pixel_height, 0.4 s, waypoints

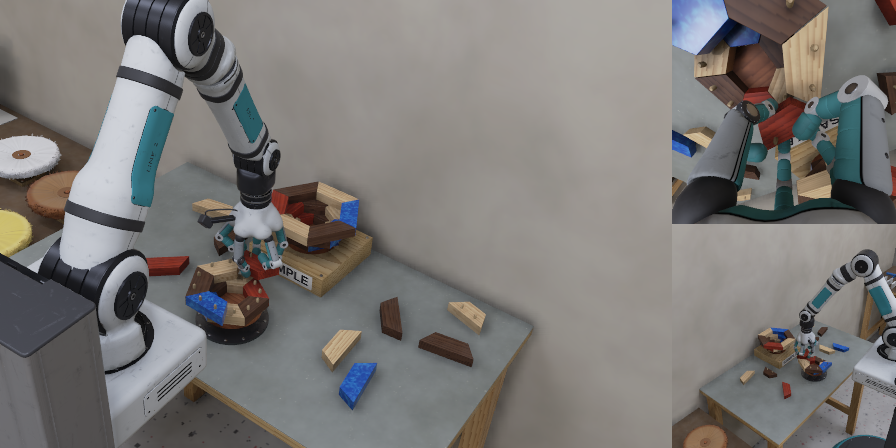R -87 942 1183, 1 100 0, 57 -1 82, 45, tips 0 -26 152, 26 -8 108, 19 27 150, -19 27 150, -25 -9 108. Base. Camera 1048, 5 58 82, 100 -8 0

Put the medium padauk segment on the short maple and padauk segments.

R253263104500500500485t500503499i500500500m499498499r500498499l500500500 B500500500
